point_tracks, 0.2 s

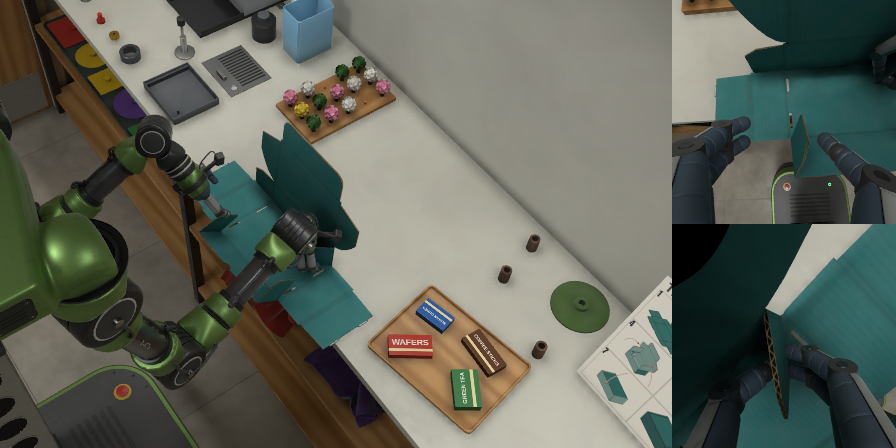R -58 84 1977, 10 56 82, -6 83 -56, 0, tips 0 -5 144, 12 8 146, -12 9 144. L -267 -60 1942, 32 29 90, 47 78 -42, 73, tips 0 46 145, 12 -44 147, -12 -44 147. Base. Camera 1679, 5 -58 -81
0: (302.6, 230.3, 1.879)
1: (310.0, 255.9, 1.983)
2: (309.3, 263.3, 1.971)
3: (0.000, -0.005, 0.144)
4: (0.012, 0.008, 0.146)
5: (-0.012, 0.009, 0.144)
10: (190.8, 178.4, 1.834)
11: (224.8, 212.3, 1.922)
12: (207.7, 180.8, 1.961)
13: (0.000, 0.046, 0.145)
14: (0.012, -0.044, 0.147)
15: (-0.012, -0.044, 0.147)
base: (0.000, 0.000, 0.000)

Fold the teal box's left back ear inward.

0: (302.6, 234.3, 1.893)
1: (309.7, 259.7, 1.997)
2: (309.0, 267.0, 1.986)
3: (0.000, 0.021, 0.126)
4: (0.012, -0.015, 0.133)
5: (-0.012, -0.015, 0.134)
10: (201.9, 156.9, 1.874)
11: (238.5, 191.0, 1.955)
12: (226.0, 158.8, 1.998)
14: (0.012, -0.044, 0.146)
15: (-0.012, -0.045, 0.147)
base: (0.000, 0.000, -0.001)
